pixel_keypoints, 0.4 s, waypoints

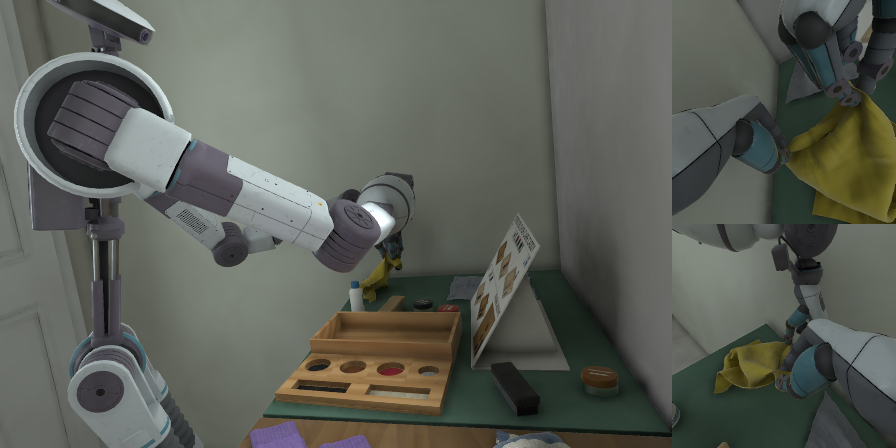R 181 95 1462, 13 98 15, -3 -15 99, 0, tips 22 48 152, 25 67 154, 9 56 79. L 193 125 1608, 13 98 15, -99 13 0, 0, tips 23 -53 151, 24 -74 154, 8 -56 78. Base. Camera 475, -13 -98 -15

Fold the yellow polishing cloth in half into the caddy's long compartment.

R568501492572556492571555492t501509497i502491496m500500500 L562507493563557493569556493t500496499i501507498m500500500 B500500500
